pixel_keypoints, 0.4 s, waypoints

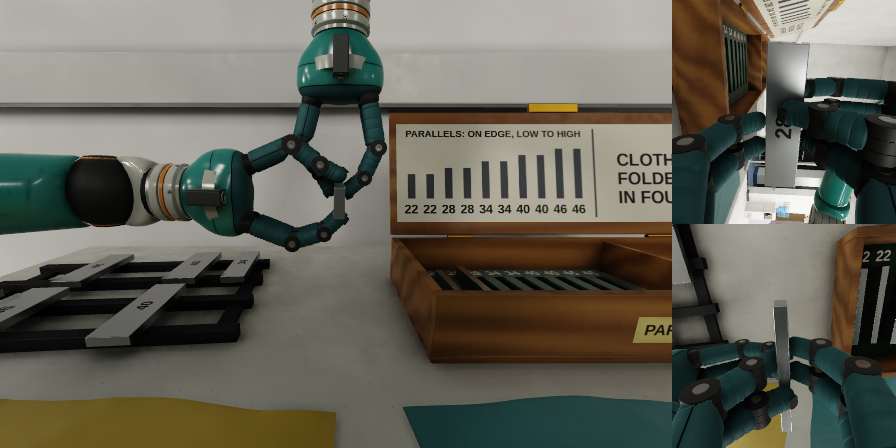R 4 -45 314, 0 98 20, 100 0 0, 3, tips 0 -11 145, 12 9 146, -12 9 146. L -4 -30 293, 100 2 2, 2 -98 -22, 27, tips 0 22 145, 12 -22 146, -12 -22 147. Base. Head 0 12. Camera 183, 0 -98 -21

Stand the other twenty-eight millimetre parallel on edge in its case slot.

R503265498494438499511438498t500531481i500477488m500477487 L382454500496415496495496503t500506500i500496500m500495500 B500500500 E501500
